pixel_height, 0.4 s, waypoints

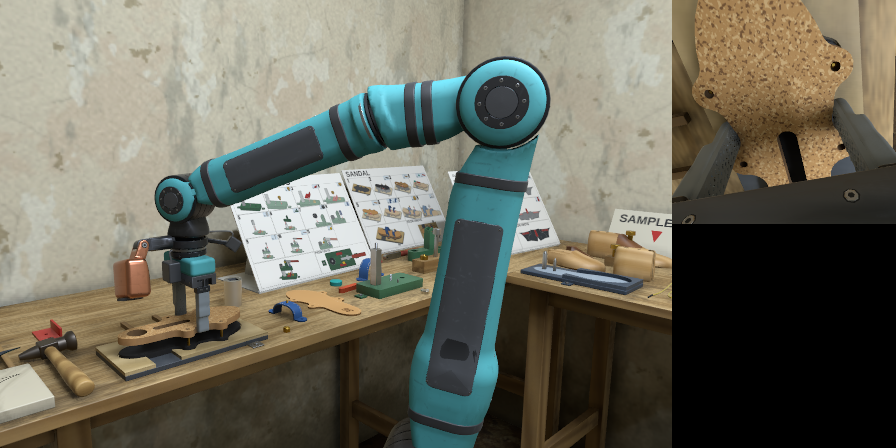R -265 335 949, 0 100 0, 67 0 -74, 74. Camera 386, 0 17 99, 100 0 0

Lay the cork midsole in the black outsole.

R191325037500500500490
